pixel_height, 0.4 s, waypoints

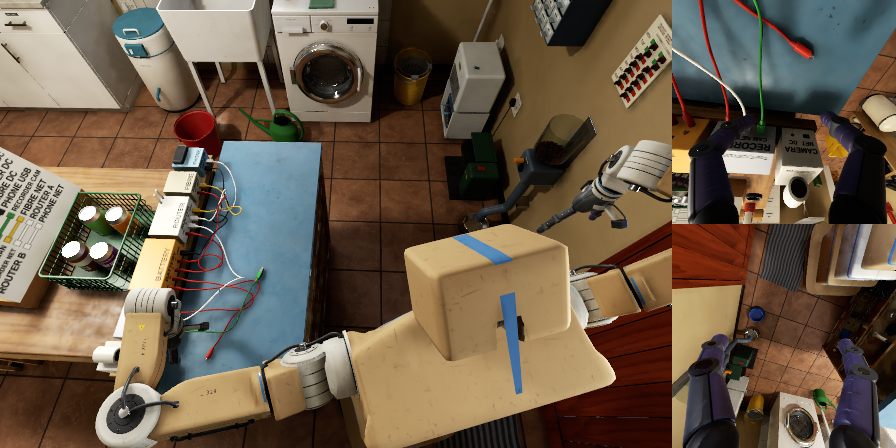R 577 811 435, 0 100 0, -97 0 -24, 126, tips 0 -74 146, 0 74 147. L -461 971 176, -27 96 -4, 16 0 -99, 77, tips 0 52 146, 0 -42 144. Base. Camera 1077, -3 88 48, 100 3 0

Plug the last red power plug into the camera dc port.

R567222266 L186339094500471499470t500487491i500519487 B500500500
